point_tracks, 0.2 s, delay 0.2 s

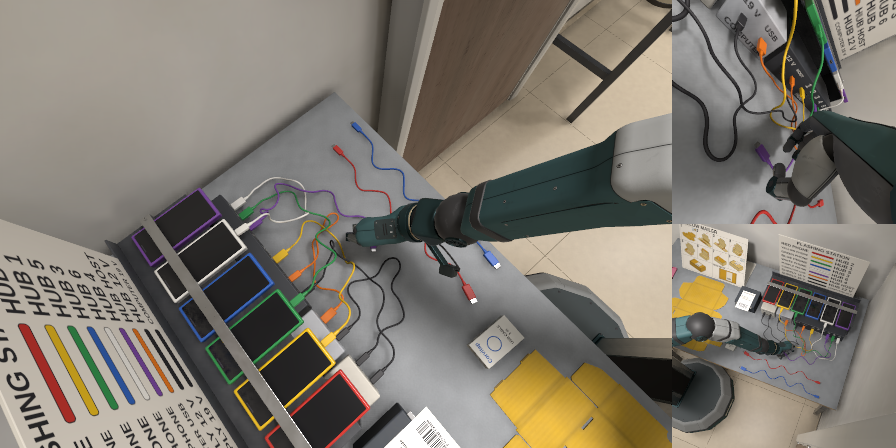R 74 16 720, 2 -3 100, -99 11 2, 11, tips 17 28 107, 18 65 108, 6 43 75. Base. Camera 719, -5 -31 -95
0: (377.5, 234.3, 0.600)
1: (378.9, 229.8, 0.719)
2: (363.9, 231.5, 0.720)
3: (0.017, 0.028, 0.107)
4: (0.018, 0.065, 0.108)
5: (0.006, 0.043, 0.075)
base: (0.000, 0.000, 0.000)

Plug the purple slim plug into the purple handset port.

0: (377.0, 241.7, 0.620)
1: (378.2, 236.0, 0.739)
2: (363.8, 237.7, 0.740)
3: (0.017, 0.029, 0.107)
5: (0.005, 0.044, 0.074)
